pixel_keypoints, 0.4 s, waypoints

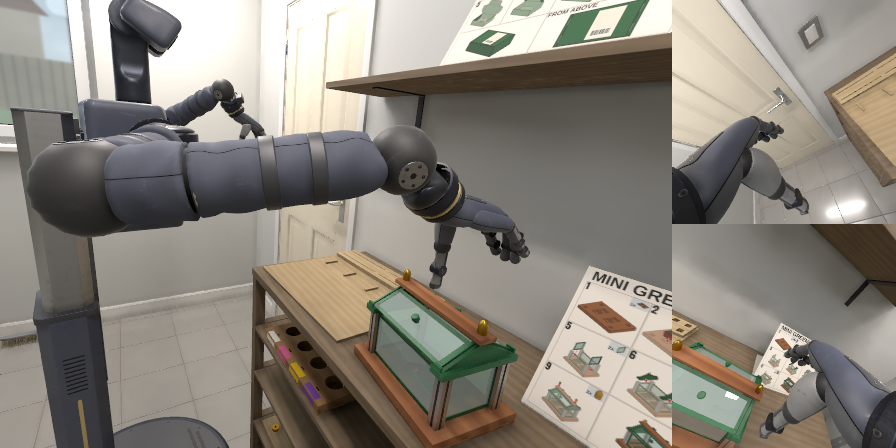R 193 59 495, 19 87 46, 89 -35 29, 96, tips 15 -12 123, 21 106 124, 4 106 125, -12 107 122, -28 105 102. L -304 -267 1243, -8 96 26, -79 10 -60, 96, tips 15 12 123, 21 -106 124, 4 -106 125, -13 -107 122, -28 -104 102. Base. Camera 484, 8 -96 -26

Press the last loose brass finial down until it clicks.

done
